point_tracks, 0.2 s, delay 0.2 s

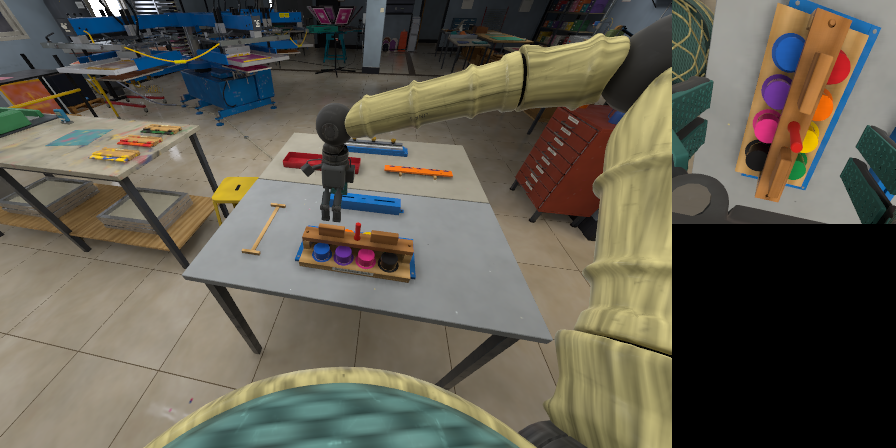R -2 -52 673, 0 72 69, 17 -68 71, 112. Base. Head -4 43. Camera 680, 0 -73 -69
0: (334.4, 168.4, 0.590)
1: (330.0, 220.4, 0.626)
2: (338.1, 191.8, 0.720)
base: (0.000, 0.000, 0.000)
head: (-0.078, 0.758)

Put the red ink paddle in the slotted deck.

done
